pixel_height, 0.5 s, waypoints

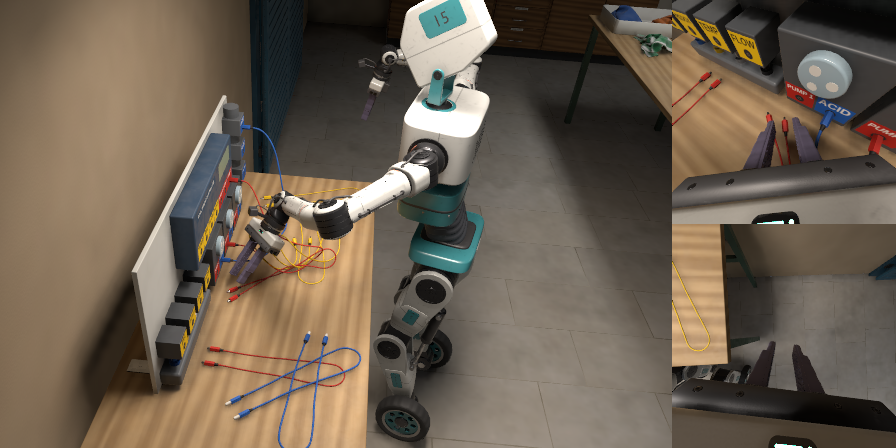R 179 1083 2198, -24 97 6, 26 0 97, 32. L -219 1219 1377, -52 77 -37, -58 0 81, 32. Base. Camera 1274, 3 59 80, 100 -6 0

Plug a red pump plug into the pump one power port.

R365114191 L235284021500504500490 B500500500
